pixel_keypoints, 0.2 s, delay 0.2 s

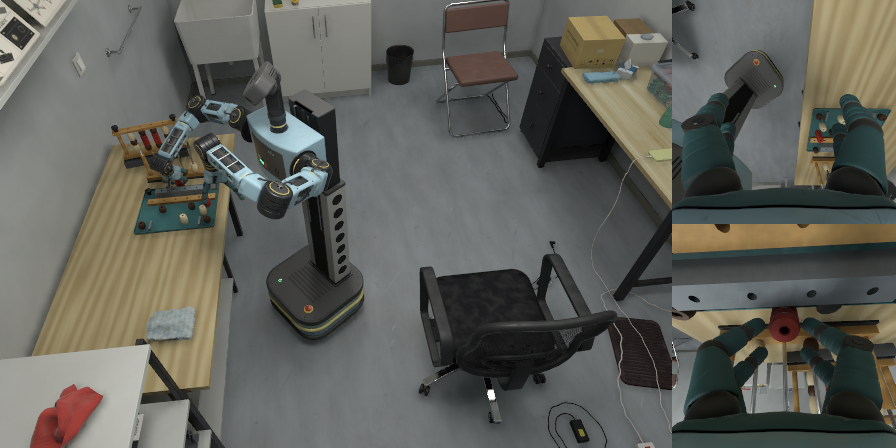R -730 -210 2163, 0 17 99, -100 7 -1, 38, tips 18 -27 131, 19 27 131, -19 27 131, -19 -27 131. L -401 -103 1667, 5 67 74, -100 10 -2, 112, tips 19 66 131, 19 -66 131, -19 -66 131, -19 66 131. Base. Camera 2262, -5 -68 -74

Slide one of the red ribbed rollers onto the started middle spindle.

R333420500348430500337432500t500505500i500495500m500495500r500505500 L379418500 B500500500
